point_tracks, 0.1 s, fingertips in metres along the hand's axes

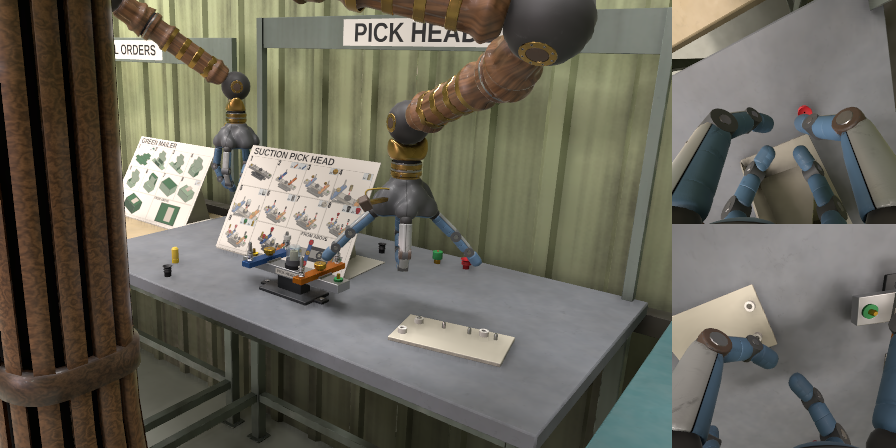R 128 83 1210, -3 96 27, 4 -27 96, 25, tips 0 -23 163, 146 0 158, 0 22 163, -146 0 157. L -293 -119 1811, -3 96 26, 30 -24 92, 42, tips 0 31 179, 31 0 178, 0 -30 179, -30 0 179. Base. Camera 507, 3 -96 -26
0: (403.1, 206.2, 1.178)
1: (400.5, 269.0, 1.188)
2: (399.1, 261.3, 1.232)
3 thumb: (0.000, -0.023, 0.163)
4 index: (0.146, 0.000, 0.158)
5 middle: (0.000, 0.022, 0.163)
6 ring: (-0.146, 0.000, 0.157)
10: (235.6, 142.3, 1.780)
11: (240.8, 180.9, 1.840)
12: (231.4, 184.7, 1.783)
13 thumb: (0.000, 0.031, 0.179)
14 index: (0.031, 0.000, 0.178)
15 middle: (0.000, -0.030, 0.179)
16 ring: (-0.030, 0.000, 0.179)
base: (0.000, 0.000, 0.000)

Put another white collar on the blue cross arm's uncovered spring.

0: (418.1, 224.3, 1.162)
1: (415.5, 287.9, 1.172)
2: (413.5, 279.5, 1.216)
3 thumb: (0.000, -0.022, 0.163)
4 index: (0.145, 0.000, 0.158)
10: (235.7, 142.3, 1.780)
11: (240.8, 180.9, 1.840)
12: (231.5, 184.7, 1.783)
13 thumb: (0.000, 0.032, 0.179)
14 index: (0.031, -0.001, 0.179)
15 middle: (-0.001, -0.031, 0.179)
